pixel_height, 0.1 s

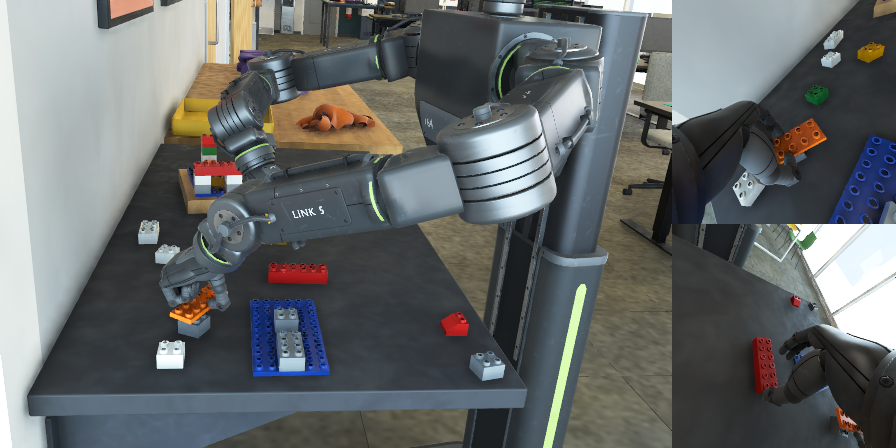R -59 393 995, -1 100 -1, 83 1 -55, 51, tips 13 7 105, 20 71 105, 5 72 105, -9 34 55, -19 34 49. L -157 425 799, 8 97 25, 94 0 -34, 17, tips 14 -18 91, 14 -58 92, 5 -37 57, -8 -35 50, -18 -34 46. Base. Camera 465, 2 35 94, 100 -7 0

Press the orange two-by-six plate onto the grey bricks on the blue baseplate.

R280217071501455498501t500500500i500500500m500500500r500500499l500500500 L253301055508466498485t500497499i501505499m500499498r500500500l500499499 B500500500
